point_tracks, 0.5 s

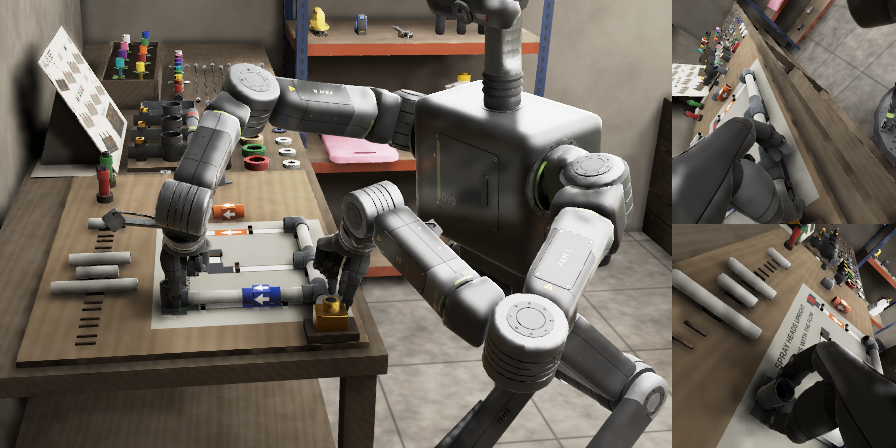R -258 115 1476, -5 92 38, -15 -39 91, 24, tips 16 26 125, 24 65 126, 6 65 126, -10 43 58, -22 41 52. L 8 118 1484, -23 91 35, 15 38 -91, 52, tips 14 -13 125, 24 -80 126, 7 -80 125, -10 -40 66, -22 -39 59. Base. Camera 1571, 2 -92 -38
0: (173.9, 226.0, 1.430)
1: (175.1, 300.8, 1.456)
2: (175.3, 288.3, 1.497)
3: (0.016, 0.026, 0.125)
4: (0.024, 0.065, 0.126)
5: (0.006, 0.065, 0.126)
6: (-0.010, 0.043, 0.058)
7: (-0.022, 0.041, 0.052)
10: (357.7, 228.6, 1.443)
11: (343.6, 306.1, 1.451)
12: (336.6, 285.7, 1.517)
13: (0.014, -0.013, 0.125)
14: (0.024, -0.080, 0.126)
15: (0.007, -0.080, 0.125)
16: (-0.010, -0.040, 0.066)
17: (-0.022, -0.039, 0.059)
base: (0.000, 0.000, 0.000)

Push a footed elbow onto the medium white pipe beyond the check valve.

0: (177.9, 226.5, 1.431)
1: (179.3, 299.0, 1.464)
2: (179.1, 290.7, 1.491)
3: (0.014, 0.035, 0.122)
4: (0.023, 0.061, 0.124)
5: (0.006, 0.061, 0.124)
6: (-0.010, 0.041, 0.060)
7: (-0.021, 0.040, 0.055)
10: (356.1, 228.5, 1.442)
11: (342.2, 306.0, 1.451)
12: (334.9, 285.6, 1.517)
13: (0.015, -0.013, 0.125)
14: (0.024, -0.081, 0.126)
15: (0.006, -0.080, 0.125)
16: (-0.010, -0.041, 0.065)
